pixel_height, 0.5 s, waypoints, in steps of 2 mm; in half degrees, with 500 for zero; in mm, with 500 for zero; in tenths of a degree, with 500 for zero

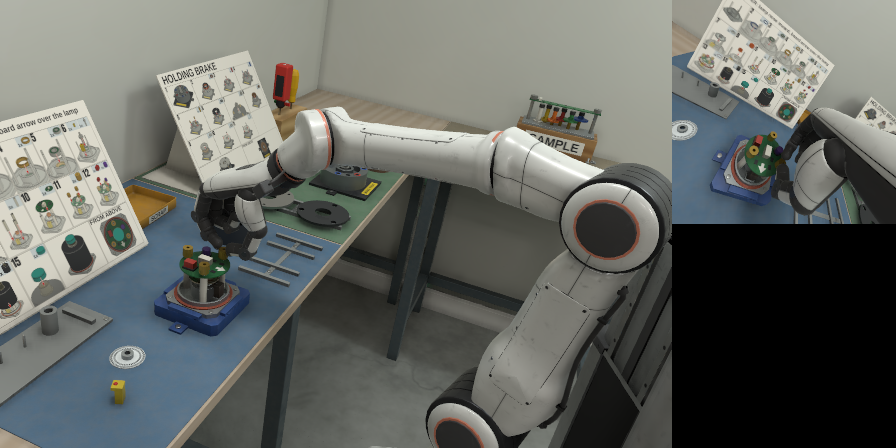R -118 533 887, -6 100 4, -85 -7 52, 0, tips 24 50 154, 26 81 156, 9 62 101, -14 58 90, -30 56 81. Base. Camera 1489, 6 45 89, 99 -14 0

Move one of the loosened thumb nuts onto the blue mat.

R224248480500500500499t500504499i501496499m500500499r500500499l500500499 B500500500
